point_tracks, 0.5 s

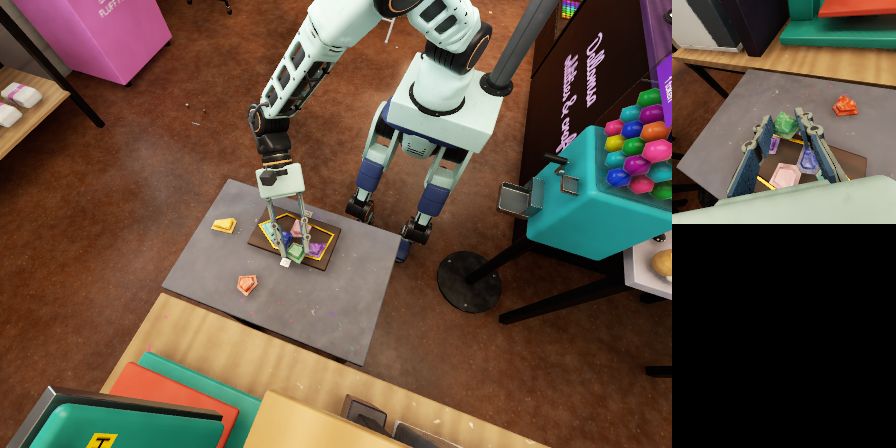R -97 49 711, 16 96 24, -97 19 -12, 39. Base. Camera 745, 2 -44 -90
0: (282.8, 193.4, 0.682)
1: (305.6, 241.8, 0.715)
2: (280.4, 246.8, 0.708)
base: (0.000, 0.000, 0.000)

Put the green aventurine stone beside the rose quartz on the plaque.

0: (273.5, 188.7, 0.712)
1: (303.6, 229.7, 0.752)
2: (283.7, 239.1, 0.740)
